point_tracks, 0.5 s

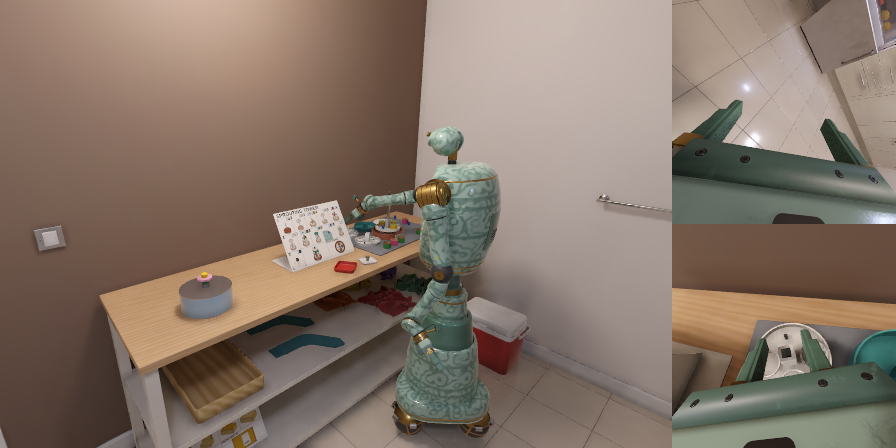R 63 -20 2231, -68 51 52, 44 -28 86, 46. L 438 599 1517, 49 76 -42, -29 -31 -91, 110. Base. Camera 1621, 0 -95 -30
0: (359.3, 209.4, 2.169)
1: (343.0, 221.2, 2.202)
2: (347.5, 218.4, 2.259)
10: (422.4, 340.1, 1.567)
11: (438.9, 366.6, 1.458)
12: (439.7, 365.1, 1.576)
base: (0.000, 0.000, 0.000)

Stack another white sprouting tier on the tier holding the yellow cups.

0: (359.1, 215.5, 2.177)
1: (342.9, 227.3, 2.210)
2: (347.3, 224.2, 2.267)
10: (422.4, 340.1, 1.567)
11: (439.0, 366.6, 1.458)
12: (439.8, 365.1, 1.576)
